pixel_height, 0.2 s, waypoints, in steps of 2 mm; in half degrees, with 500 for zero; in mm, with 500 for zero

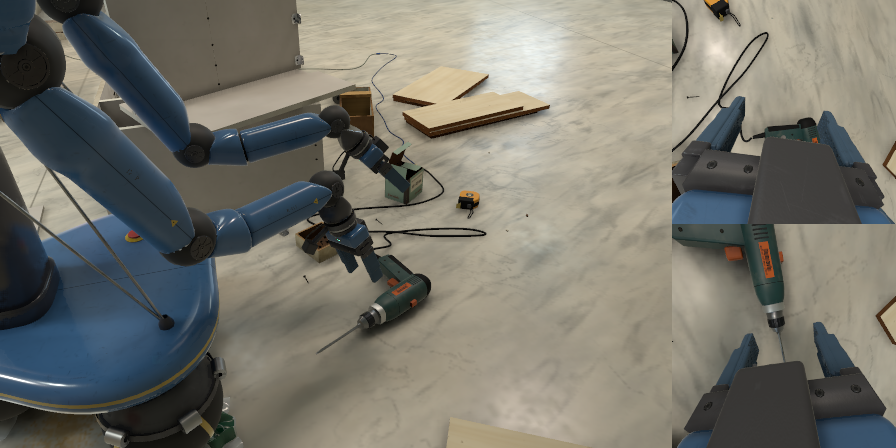R 35 745 926, 34 94 -3, 63 -25 -74, 72. L 124 645 1163, 66 75 10, 30 -14 -94, 94. Camera 921, -2 56 83, 100 4 0

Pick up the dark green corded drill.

R363276078 L393185128499498499500
